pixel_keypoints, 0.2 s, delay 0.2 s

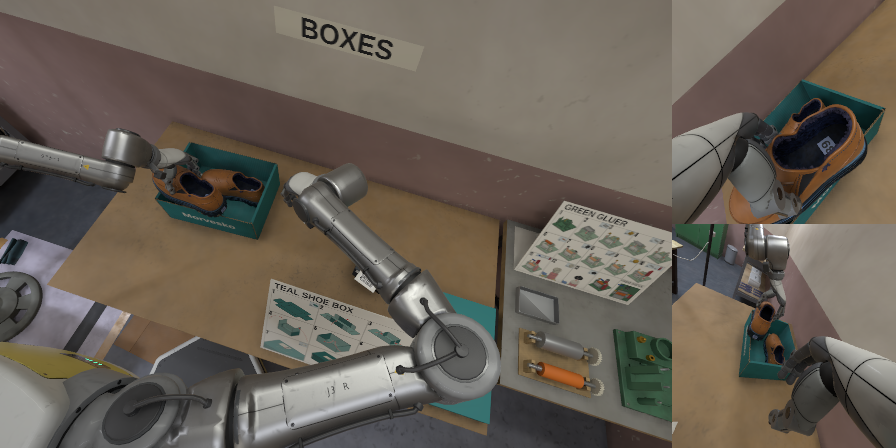R -92 -40 804, -9 45 89, -72 -64 25, 46, tips 13 19 134, 25 82 136, 6 82 136, -12 82 131. L -468 -126 949, -17 58 80, -45 67 -59, 78, tips 12 -9 134, 25 -102 137, 6 -104 135, -11 -106 131. Base. Camera 1062, 9 -45 -89

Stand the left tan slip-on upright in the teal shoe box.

R463437500t500500500m500500500r500499500 L364389512367448515380421507t498469495i499511501m499515500r500506501 B500500500
